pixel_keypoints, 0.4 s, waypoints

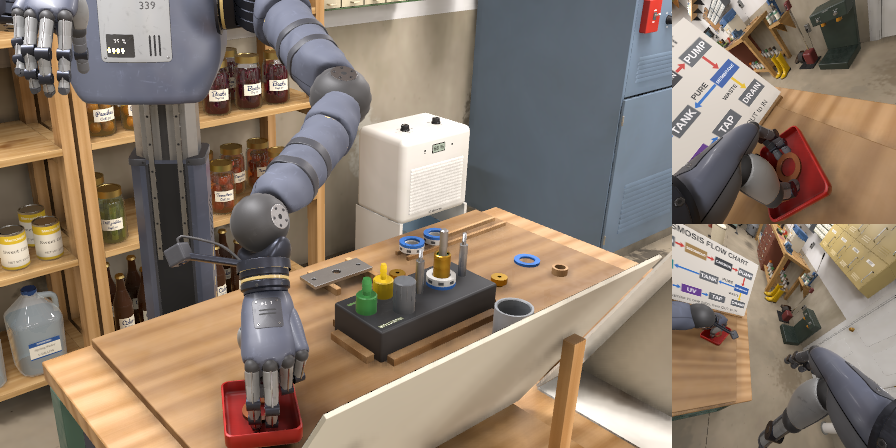R -341 -192 996, 0 92 40, 4 40 -92, 96, tips 15 -12 123, 21 106 124, 4 106 125, -13 107 122, -28 104 102. L -90 219 933, 0 92 40, -18 -39 90, 37, tips 16 -20 124, 24 -72 125, 6 -71 125, -10 -43 56, -22 -42 51. Base. Camera 1445, 0 -92 -40

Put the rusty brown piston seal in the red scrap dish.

R223137500t500500500 L421639499423745501427792497t500502500i500498500m500498500r500500500l500500500 B500500500
